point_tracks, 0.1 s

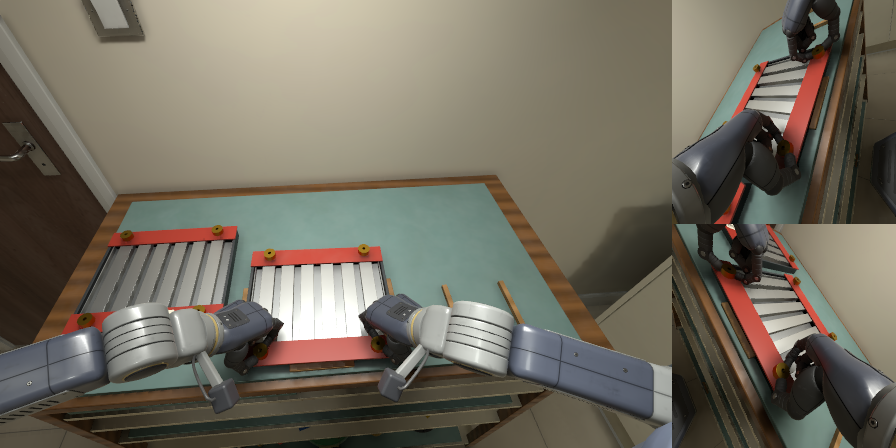R 80 210 574, 0 69 73, -60 -58 55, 6, tips 20 32 106, 19 61 108, 6 45 63, -10 42 56, -22 42 51. L -132 221 564, 0 70 72, -65 54 -53, 9, tips 24 -30 106, 18 -62 108, 7 -45 63, -10 -43 56, -22 -42 51. Base. Camera 1455, 0 -69 -72
0: (388.5, 309.0, 0.487)
1: (385.8, 348.8, 0.567)
2: (375.6, 337.0, 0.581)
3: (0.020, 0.032, 0.106)
4: (0.019, 0.061, 0.108)
5: (0.006, 0.045, 0.063)
6: (-0.010, 0.042, 0.056)
7: (-0.022, 0.042, 0.051)
10: (245.0, 316.6, 0.478)
11: (251.8, 357.1, 0.557)
12: (264.7, 344.7, 0.572)
13: (0.024, -0.030, 0.106)
14: (0.018, -0.062, 0.108)
15: (0.007, -0.045, 0.063)
16: (-0.010, -0.043, 0.056)
17: (-0.022, -0.042, 0.051)
base: (0.000, 0.000, 0.000)

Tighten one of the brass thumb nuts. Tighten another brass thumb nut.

0: (386.5, 309.5, 0.484)
1: (382.7, 348.1, 0.566)
2: (374.9, 339.2, 0.577)
3: (0.019, 0.047, 0.096)
4: (0.021, 0.046, 0.099)
6: (-0.010, 0.043, 0.056)
7: (-0.021, 0.041, 0.052)
10: (244.7, 316.6, 0.479)
11: (253.7, 354.8, 0.560)
12: (263.4, 346.9, 0.569)
13: (0.016, -0.045, 0.098)
14: (0.021, -0.045, 0.097)
16: (-0.010, -0.044, 0.055)
17: (-0.021, -0.042, 0.051)
